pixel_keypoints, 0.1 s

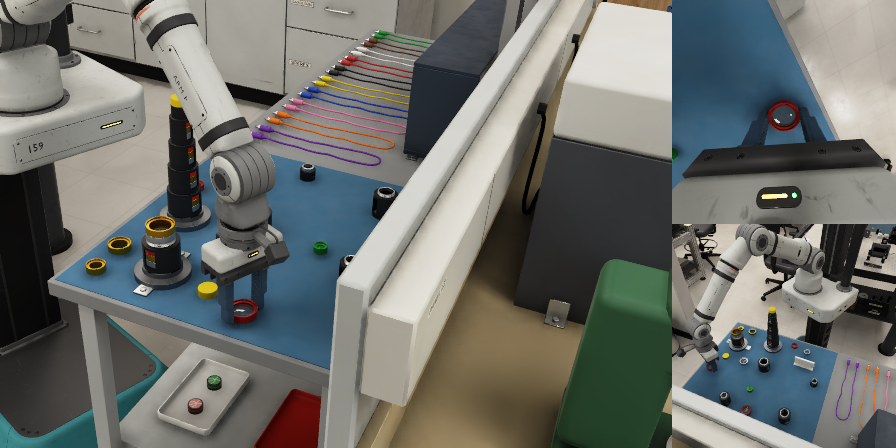R -138 123 1151, -6 86 51, -74 31 -60, 44. Base. Camera 732, 6 -85 -52

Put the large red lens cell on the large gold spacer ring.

R406513497420606495391626500 B500500500
